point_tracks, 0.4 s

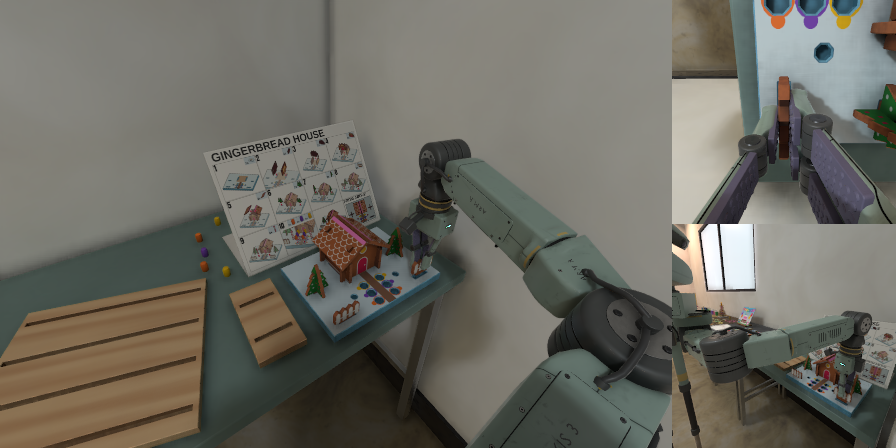R 198 83 705, 0 82 58, -57 -47 67, 7. Base. Camera 539, 0 -82 -57
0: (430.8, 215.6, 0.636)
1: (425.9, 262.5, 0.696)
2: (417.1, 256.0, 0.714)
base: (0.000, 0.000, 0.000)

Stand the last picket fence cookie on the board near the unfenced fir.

0: (429.5, 220.4, 0.643)
1: (423.6, 265.6, 0.705)
2: (417.1, 260.7, 0.718)
